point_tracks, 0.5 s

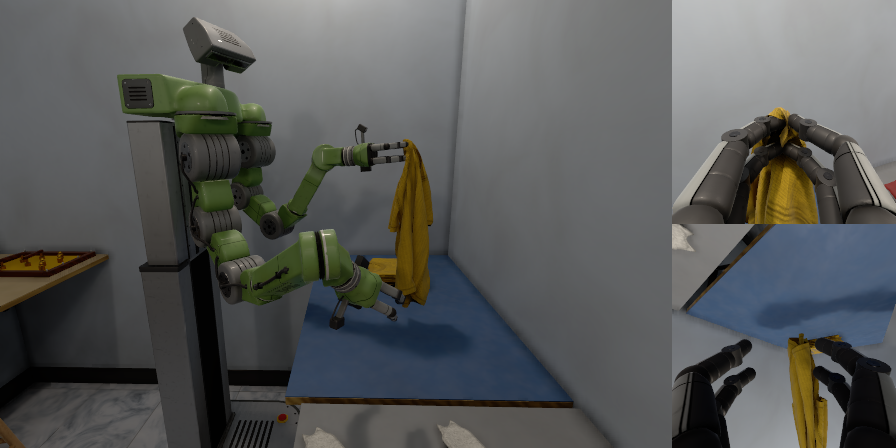R 89 170 733, 46 47 75, -80 -14 58, 70, tips 18 -43 146, 18 43 146, -18 43 146, -18 -43 146. L 196 -206 968, 92 0 -38, -37 22 -90, 0, tips 20 11 146, 18 -4 146, -18 -8 148, -18 6 147. Base. Camera 563, -1 -97 -24
0: (352.8, 282.5, 0.643)
1: (395.2, 307.4, 0.707)
2: (358.9, 296.1, 0.759)
3: (0.018, -0.043, 0.146)
4: (0.018, 0.043, 0.146)
5: (-0.018, 0.043, 0.146)
6: (-0.018, -0.043, 0.146)
10: (363.6, 154.0, 1.013)
11: (403.2, 150.7, 0.959)
12: (404.5, 150.5, 0.977)
13: (0.020, 0.011, 0.146)
14: (0.018, -0.004, 0.146)
15: (-0.018, -0.008, 0.148)
16: (-0.018, 0.006, 0.147)
base: (0.000, 0.000, 0.000)

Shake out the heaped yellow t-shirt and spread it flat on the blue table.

0: (353.5, 283.7, 0.641)
1: (396.0, 308.6, 0.705)
2: (359.4, 297.1, 0.758)
10: (364.3, 130.1, 0.993)
11: (404.8, 125.4, 0.939)
12: (406.1, 125.7, 0.957)
13: (0.018, -0.032, 0.112)
14: (0.018, 0.048, 0.087)
15: (-0.018, 0.048, 0.086)
16: (-0.018, -0.049, 0.086)
